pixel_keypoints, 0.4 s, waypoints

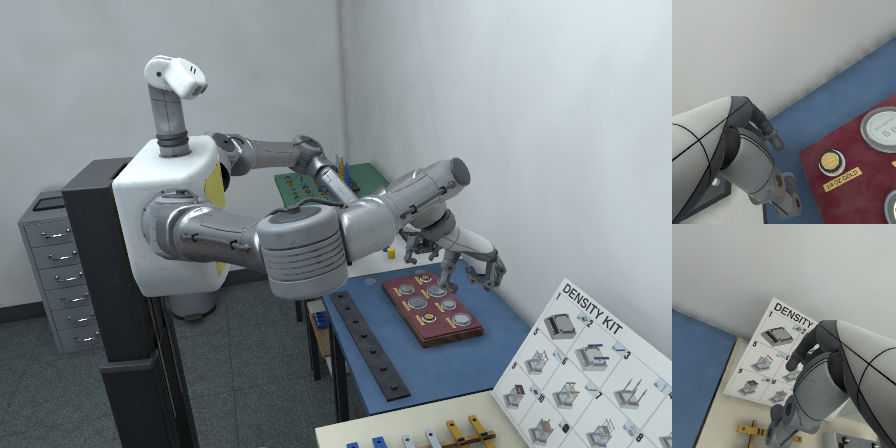R 256 125 1061, 7 91 40, 100 -4 -6, 30, tips 14 19 122, 16 83 123, 7 47 80, -11 43 71. L 258 111 1659, 9 91 41, -95 20 -24, 22, tips 15 -24 123, 17 -77 124, 6 -47 80, -11 -44 71. Base. Camera 851, -6 -91 -40

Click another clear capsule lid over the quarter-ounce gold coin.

R635511500619597500648596500t500499500i500499500m500500500r500500500 L579494525573551523589546525t500500500i500500500m500500500r500500499 B500500500
